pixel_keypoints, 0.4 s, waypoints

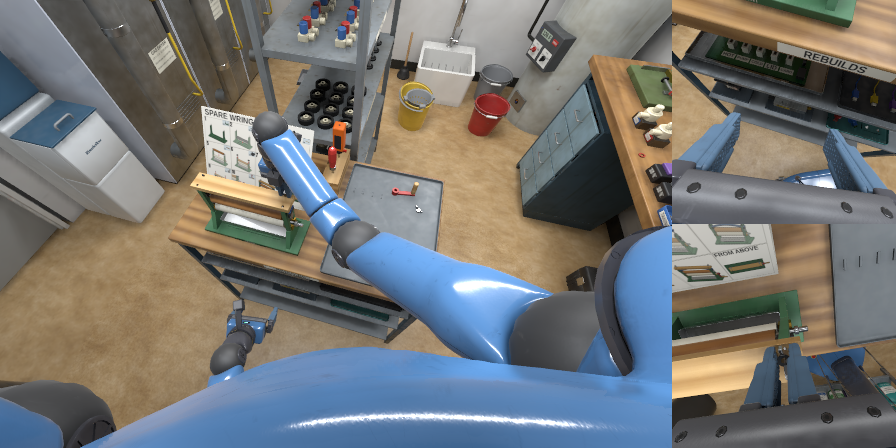R -146 -95 802, 0 51 86, 96 24 -14, 14. L -238 264 844, 2 -20 98, 99 14 1, 94. Base. Camera 1748, 0 -51 -86

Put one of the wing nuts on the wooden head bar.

R442411509447451507453454509 L408662500 B500500500
